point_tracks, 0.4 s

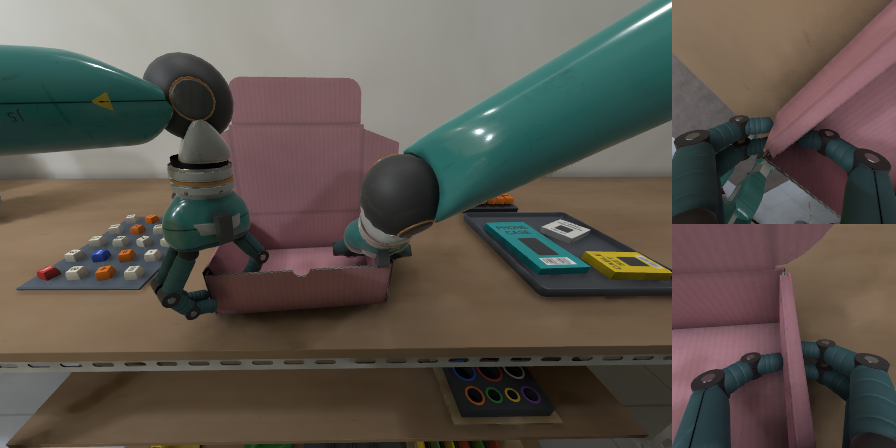R 55 50 449, -1 32 95, 100 -7 3, 8, tips 0 -9 128, 12 16 130, -12 16 130. L -148 98 330, -6 91 41, 68 -26 68, 22, tips 0 20 129, 12 -18 130, -12 -19 130. Base. Head 0 28. Camera 274, 0 -88 -47
0: (377.6, 231.5, 0.336)
1: (358.3, 251.6, 0.449)
2: (374.0, 250.5, 0.450)
3: (0.000, -0.009, 0.128)
4: (0.012, 0.016, 0.130)
5: (-0.012, 0.016, 0.130)
10: (207.9, 213.1, 0.281)
11: (236.2, 291.3, 0.344)
12: (204.6, 306.1, 0.316)
13: (0.000, 0.020, 0.129)
14: (0.012, -0.018, 0.130)
15: (-0.012, -0.019, 0.130)
base: (0.000, 0.000, 0.000)
head: (0.002, 0.489)

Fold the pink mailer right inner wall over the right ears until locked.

0: (381.0, 235.1, 0.337)
1: (361.9, 251.8, 0.451)
2: (373.0, 251.1, 0.452)
3: (0.000, -0.006, 0.126)
4: (0.012, 0.011, 0.128)
5: (-0.012, 0.012, 0.129)
10: (208.3, 213.1, 0.282)
11: (236.3, 291.3, 0.345)
12: (205.1, 305.9, 0.317)
14: (0.012, -0.018, 0.131)
15: (-0.012, -0.018, 0.131)
